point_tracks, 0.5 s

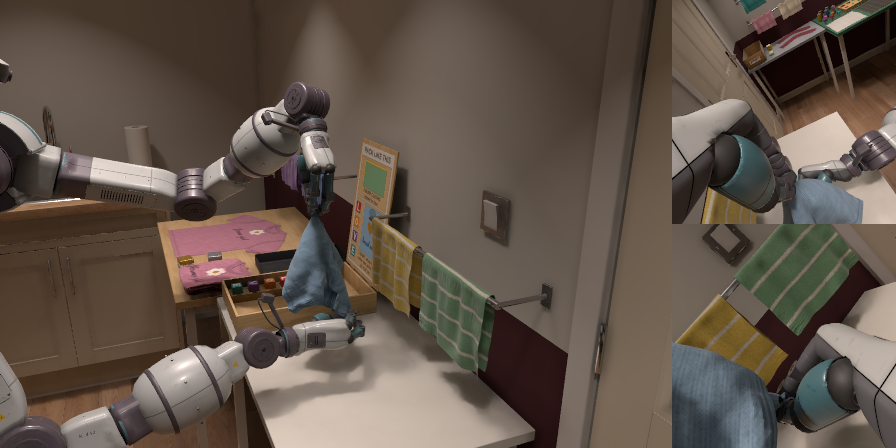R 31 219 1342, 42 -15 90, 91 12 -40, 0, tips 16 51 153, 27 64 155, 6 66 155. L -49 -37 1273, -5 96 28, -43 -28 86, 0, tips 21 -49 153, 29 -61 154, 6 -60 154. Base. Camera 1543, -1 -95 -31
0: (326.1, 331.8, 1.234)
1: (344.1, 314.7, 1.346)
2: (351.8, 316.3, 1.338)
3: (0.016, 0.051, 0.153)
4: (0.027, 0.064, 0.155)
5: (0.006, 0.066, 0.155)
10: (315.5, 153.5, 1.239)
11: (311.4, 205.4, 1.282)
12: (314.9, 207.7, 1.264)
13: (0.021, -0.049, 0.153)
14: (0.029, -0.061, 0.154)
15: (0.006, -0.060, 0.154)
base: (0.000, 0.000, 0.000)

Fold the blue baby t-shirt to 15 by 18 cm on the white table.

3: (0.025, 0.082, 0.140)
4: (0.028, 0.043, 0.145)
5: (0.007, 0.055, 0.150)
10: (315.5, 153.4, 1.239)
11: (311.4, 205.4, 1.282)
12: (314.9, 207.6, 1.264)
13: (0.025, -0.078, 0.141)
14: (0.029, -0.042, 0.145)
15: (0.007, -0.051, 0.149)
